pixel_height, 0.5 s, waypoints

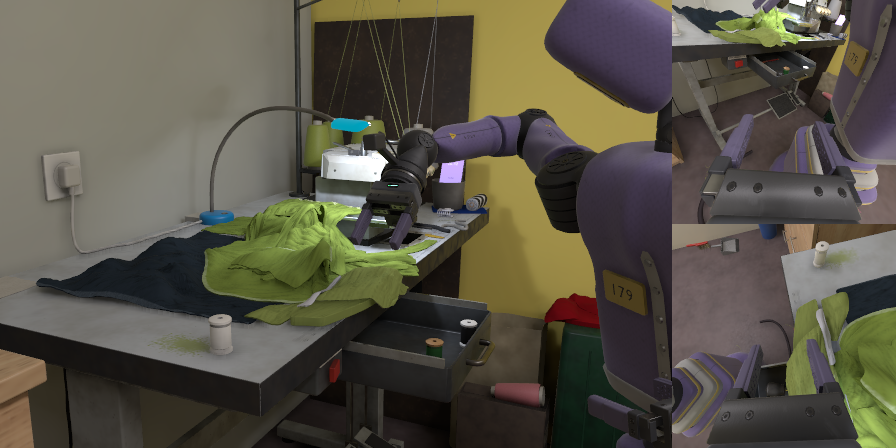R 58 220 897, -39 62 -68, -86 1 50, 50. L 280 293 559, -33 17 93, 94 -5 35, 68. Camera 447, 0 22 98, 100 0 0

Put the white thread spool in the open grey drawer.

R288265216511566487500 L634398154500500500500
